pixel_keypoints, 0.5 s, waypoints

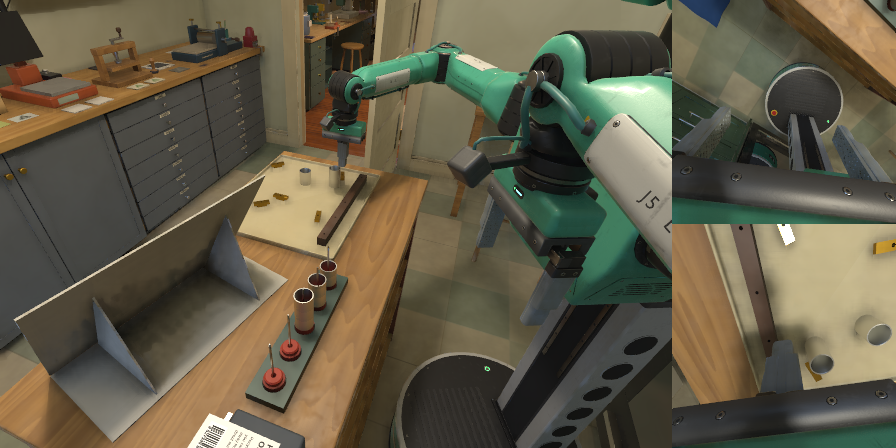R 19 -178 1041, -3 80 60, -93 -24 27, 0. L 194 54 410, -3 80 60, -7 -60 80, 110. Base. Camera 614, 3 -80 -60

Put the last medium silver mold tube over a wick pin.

R499347581510406569487399582 L709431501 B500500500
